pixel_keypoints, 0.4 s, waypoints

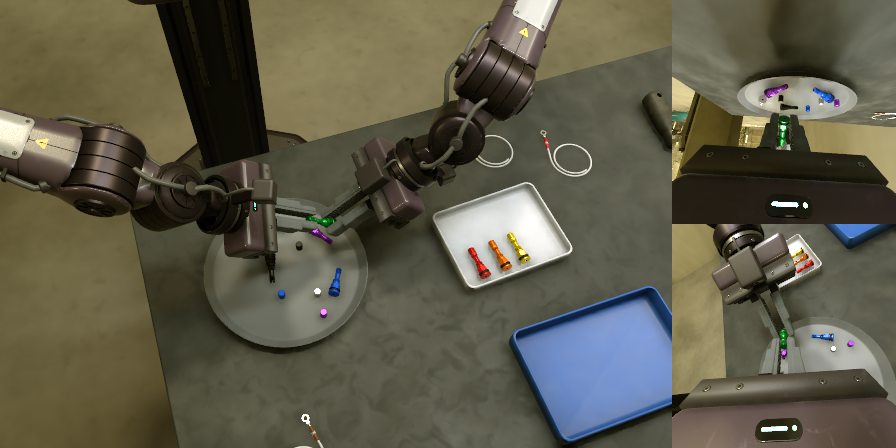R -40 -6 834, 69 11 72, 10 97 -24, 9. L -2 -4 867, -73 52 44, 32 83 -46, 15. Base. Camera 824, 1 -48 -88

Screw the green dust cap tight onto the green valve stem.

R397475500473484491465500509 L564422499499503503495485495 B500500500
